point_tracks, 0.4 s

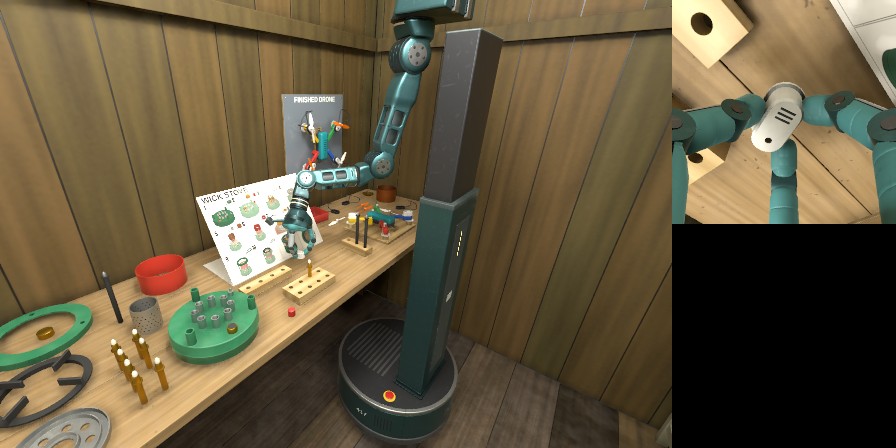R -130 96 1048, -2 92 39, 33 -37 87, 26, tips 0 -22 153, 18 10 152, -18 11 152. Base. Camera 1352, 1 -92 -40
0: (296.4, 218.6, 1.000)
1: (294.5, 253.5, 1.028)
2: (300.4, 247.6, 1.068)
3: (0.000, -0.022, 0.153)
4: (0.018, 0.010, 0.152)
5: (-0.018, 0.011, 0.152)
base: (0.000, 0.000, 0.000)

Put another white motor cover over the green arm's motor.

0: (300.6, 187.8, 1.017)
1: (293.3, 221.8, 1.044)
2: (296.0, 219.1, 1.074)
3: (0.000, -0.012, 0.149)
4: (0.008, 0.004, 0.148)
5: (-0.008, 0.005, 0.148)
